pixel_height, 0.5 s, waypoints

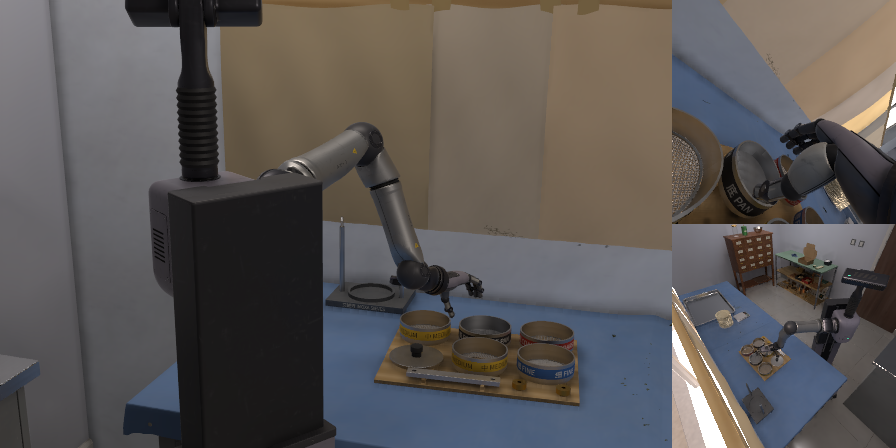R 286 685 1779, 37 88 29, 70 -47 54, 62, tips 13 2 105, 18 76 106, 3 77 105, -10 77 102. Base. Camera 800, 0 27 96, 100 0 0

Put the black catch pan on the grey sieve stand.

R461310094500500500468t500515500i500484500m500484500r500484500 B500500500
